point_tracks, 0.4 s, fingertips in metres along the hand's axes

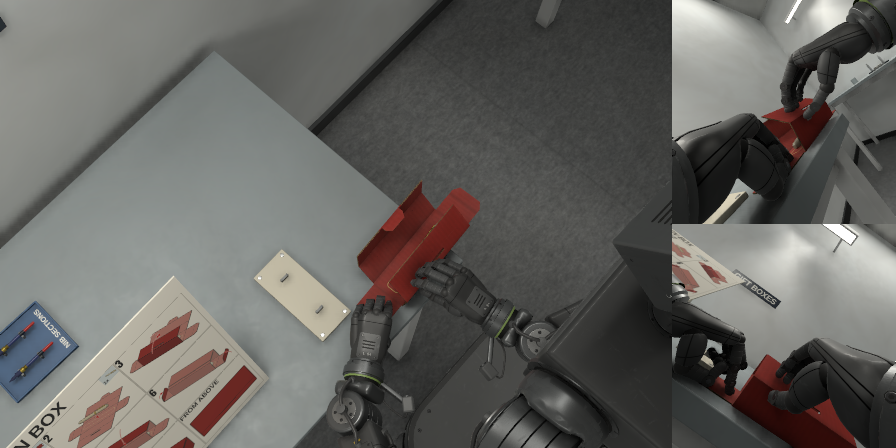R 140 102 1456, -70 -20 68, -46 -61 -65, 18, tips 13 24 105, 18 55 106, 3 55 105, -11 55 102, -23 57 92. L 85 139 1493, 22 -43 88, -6 89 45, 0, tips 17 -37 67, 14 -43 105, 5 -37 62, -9 -34 56, -19 -33 50. Base. Camera 1467, -1 -32 -95
0: (482.1, 305.0, 1.374)
1: (426.3, 292.4, 1.469)
2: (416.9, 279.1, 1.444)
3 thumb: (0.013, 0.024, 0.105)
4 index: (0.018, 0.055, 0.106)
5 middle: (0.003, 0.055, 0.105)
6 ring: (-0.011, 0.055, 0.102)
7 little: (-0.023, 0.057, 0.092)
10: (373.2, 346.2, 1.388)
11: (385.9, 311.6, 1.498)
12: (386.9, 301.4, 1.489)
13 thumb: (0.017, -0.037, 0.067)
14 index: (0.014, -0.043, 0.105)
15 middle: (0.005, -0.037, 0.062)
16 ring: (-0.009, -0.034, 0.056)
17 little: (-0.019, -0.033, 0.050)
base: (0.000, 0.000, 0.000)

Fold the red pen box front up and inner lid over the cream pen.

0: (474.2, 299.8, 1.380)
1: (421.1, 290.3, 1.478)
2: (410.9, 276.6, 1.455)
7 little: (-0.023, 0.056, 0.092)
10: (373.4, 346.3, 1.391)
11: (386.0, 312.0, 1.501)
12: (387.0, 301.8, 1.492)
13 thumb: (0.017, -0.036, 0.068)
14 index: (0.014, -0.041, 0.104)
